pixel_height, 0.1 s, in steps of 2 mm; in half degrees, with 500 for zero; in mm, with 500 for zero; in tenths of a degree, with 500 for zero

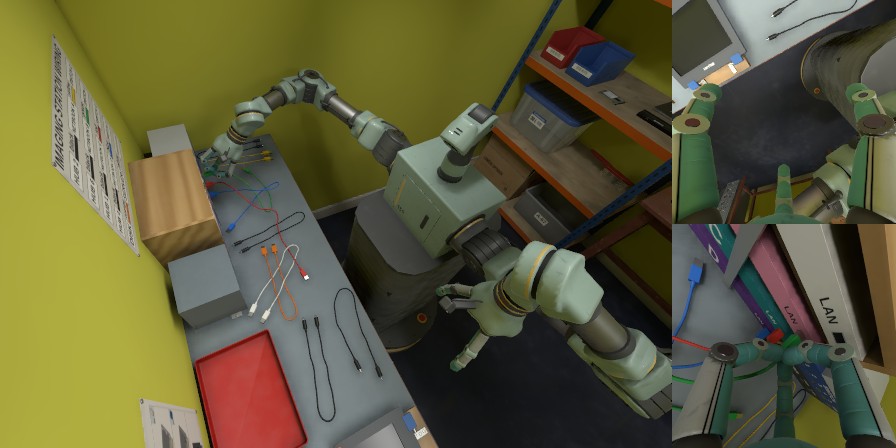R -342 773 711, -58 77 -28, -73 -32 61, 0, tips 0 -9 134, 4 3 131, -9 6 134. L 315 588 174, 0 100 0, -50 0 87, 142, tips 0 82 147, 71 -41 147, -71 -41 147. Base. Camera 1714, 7 82 56, 100 -9 0

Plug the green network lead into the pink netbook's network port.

R211172470500500500500t500510492i491494492m514491488 L468325563 B500500500
